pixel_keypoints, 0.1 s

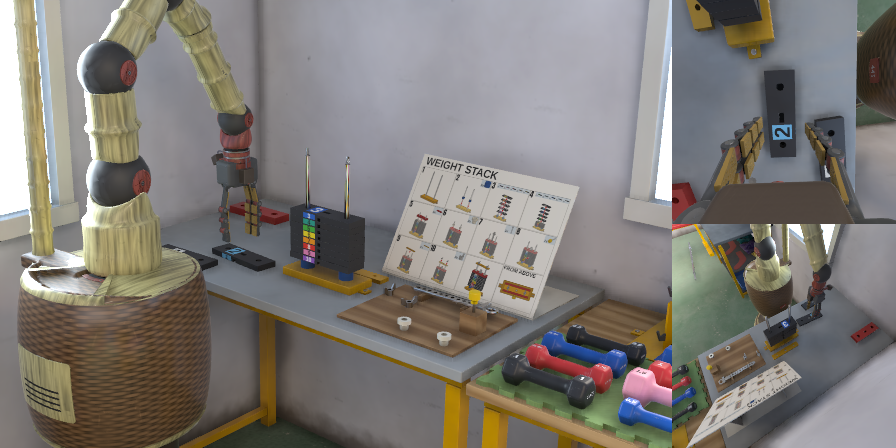R -236 16 2462, 1 96 29, -72 21 -66, 68. Base. Camera 1562, 1 -95 -30

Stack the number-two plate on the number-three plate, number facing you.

R401452505417517506389528506
